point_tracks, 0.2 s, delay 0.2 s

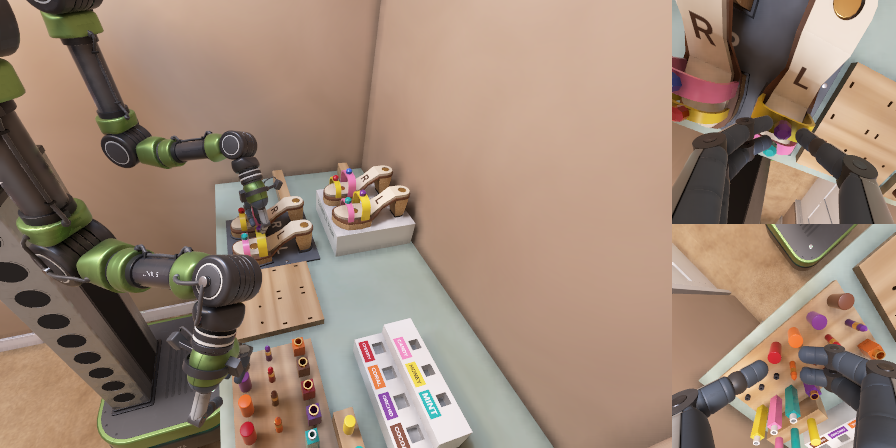R -193 293 555, -6 76 65, 32 -60 73, 28, tips 0 -24 129, 12 22 130, -12 22 131. L -225 3 929, -6 75 66, 59 56 -59, 24, tips 0 21 146, 12 -20 146, -12 -20 146. Base. Camera 1539, 5 -76 -64
0: (212.0, 356.6, 0.478)
1: (217.2, 403.9, 0.538)
2: (233.1, 376.7, 0.573)
3: (0.000, -0.024, 0.129)
4: (0.012, 0.022, 0.130)
5: (-0.012, 0.022, 0.131)
10: (254.0, 190.4, 0.850)
11: (261.8, 228.1, 0.916)
12: (255.1, 219.7, 0.942)
13: (0.000, 0.021, 0.146)
14: (0.012, -0.020, 0.146)
15: (-0.012, -0.020, 0.146)
base: (0.000, 0.000, 0.000)

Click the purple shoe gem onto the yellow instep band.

0: (211.9, 356.7, 0.478)
1: (217.2, 404.1, 0.538)
2: (233.0, 376.8, 0.573)
10: (253.7, 188.0, 0.846)
11: (261.7, 226.5, 0.910)
12: (254.9, 218.1, 0.937)
13: (0.000, 0.022, 0.145)
